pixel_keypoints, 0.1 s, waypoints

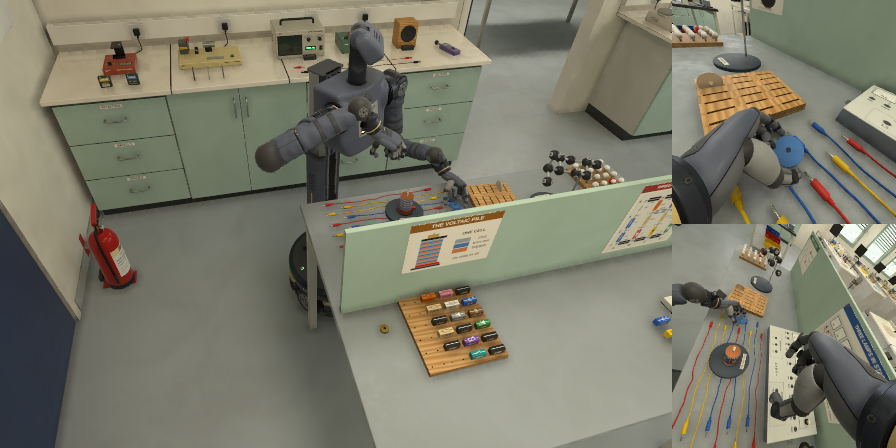R 174 -226 1511, -2 63 77, 99 12 -7, 40, tips 15 9 116, 15 85 117, 7 43 74, -10 40 66, -22 39 60. L 498 -86 1863, -11 99 0, -99 -11 9, 39, tips 16 -10 124, 15 -84 125, 6 -44 75, -10 -40 66, -21 -39 60. Base. Camera 1238, 3 -71 -70

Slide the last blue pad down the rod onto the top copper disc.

R554357500540398500561401500t500500500i500501501m500500500r500500500l500500500 L620425501611468500623469501t498496500i500505500r500500500l501500500 B500500500
